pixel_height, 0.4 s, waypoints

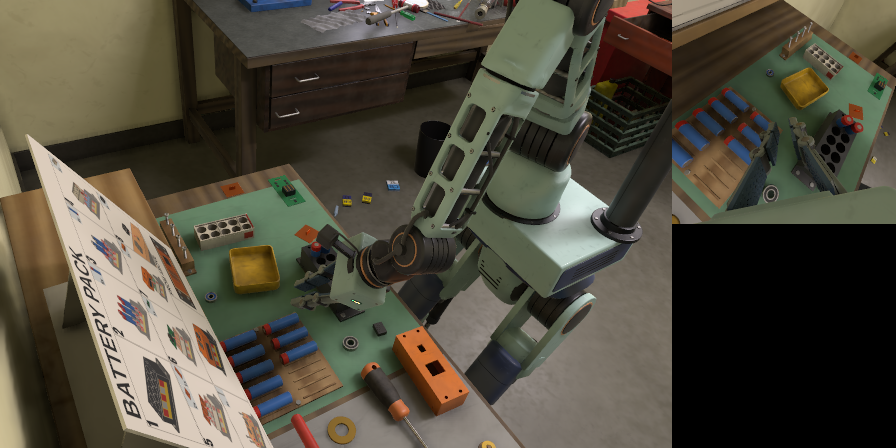R 23 715 611, -51 78 35, 13 -34 93, 20. Base. Camera 795, 7 67 74, 99 -11 0

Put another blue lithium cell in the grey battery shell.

R290322068486463450500 B500500500
